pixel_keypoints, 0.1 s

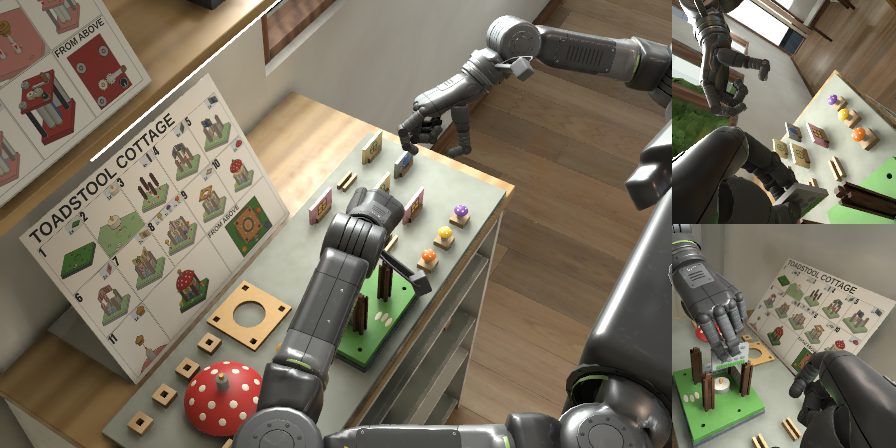R 154 -106 1346, -12 93 36, -98 -5 -20, 31, tips 16 15 108, 16 79 108, 6 43 74, -10 40 66, -22 39 60. L 54 21 1284, -18 33 93, -53 76 -38, 2, tips 15 -37 125, 24 -54 126, 6 -55 126, -11 -42 57, -22 -41 52. Base. Camera 2014, 0 -65 -76

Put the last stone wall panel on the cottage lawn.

R614292501613398512582397506t500500499i500500500m500500500r500500500l500500500 L553478500531525501537513499t501493498i499504499m500504498r500500500l501501501 B500500500
